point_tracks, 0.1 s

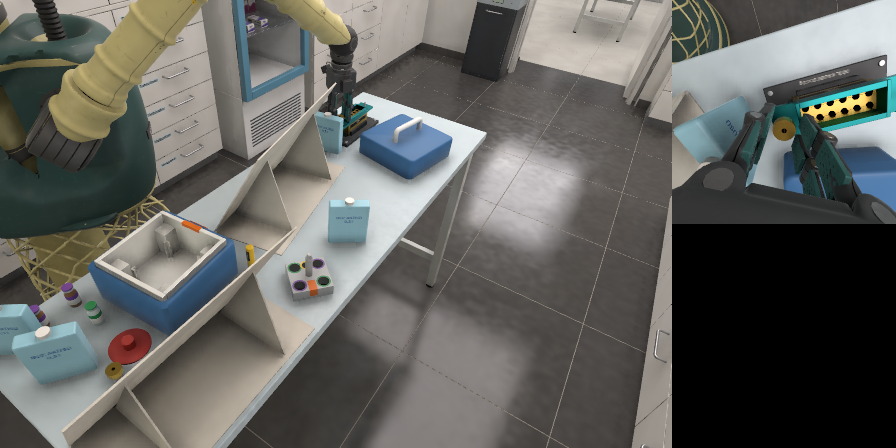R 12 -356 1409, -3 74 67, 91 -25 32, 35. Base. Camera 1589, 4 -74 -67
0: (340.2, 76.9, 1.329)
1: (330.8, 114.3, 1.400)
2: (346.2, 111.5, 1.418)
base: (0.000, 0.000, 0.000)

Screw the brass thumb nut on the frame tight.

0: (340.3, 77.1, 1.329)
1: (333.3, 116.0, 1.393)
2: (343.9, 110.0, 1.425)
base: (0.000, 0.000, -0.001)
